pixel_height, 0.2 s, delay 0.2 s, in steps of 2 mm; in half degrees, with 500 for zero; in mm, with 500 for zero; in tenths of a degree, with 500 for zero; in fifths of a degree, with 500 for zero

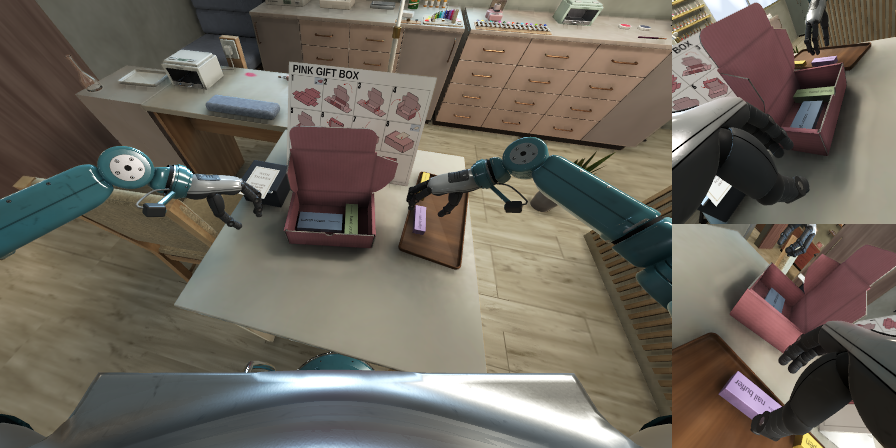R 242 471 368, -13 99 3, -96 -14 24, 67, tips 16 6 125, 21 88 126, 4 88 126. L -209 427 307, 26 95 -18, -75 8 -65, 36, tips 15 -21 124, 21 -72 126, 4 -73 125. Base. Head 0 56. Camera 1321, 0 83 56, 100 0 0

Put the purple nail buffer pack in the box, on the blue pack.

R425210421500500500477t500513500i500488500m500488500 L246217447500500500501t500500500i500500500m500500500 E500500
